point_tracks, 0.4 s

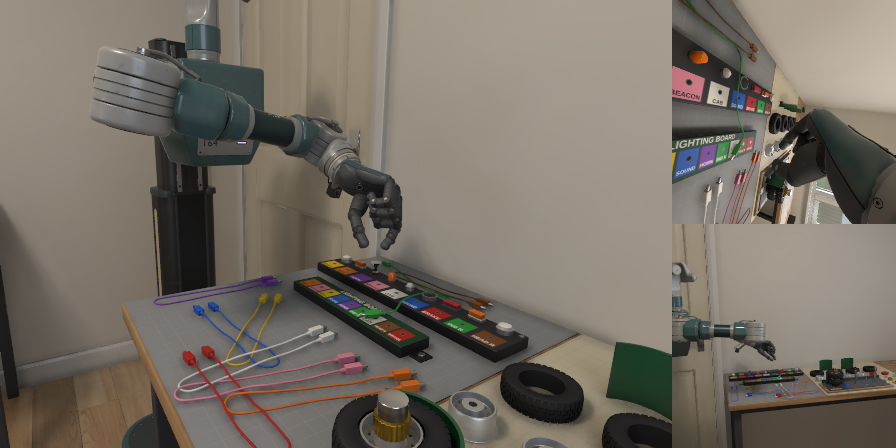R 59 26 651, -11 81 -57, 99 6 -10, 7, tips 15 32 124, 16 63 125, 6 44 75, -10 40 66, -21 39 60. Base. Camera 293, 3 -98 -21
0: (377.3, 181.2, 0.720)
1: (364.8, 239.5, 0.653)
2: (382.3, 240.5, 0.650)
3: (0.015, 0.032, 0.124)
4: (0.016, 0.063, 0.125)
5: (0.006, 0.044, 0.075)
6: (-0.010, 0.040, 0.066)
7: (-0.021, 0.039, 0.060)
base: (0.000, 0.000, 0.000)

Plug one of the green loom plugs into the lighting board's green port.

0: (397.6, 182.1, 0.701)
1: (369.9, 240.8, 0.647)
2: (387.0, 243.2, 0.636)
4: (0.015, 0.063, 0.125)
5: (0.006, 0.044, 0.074)
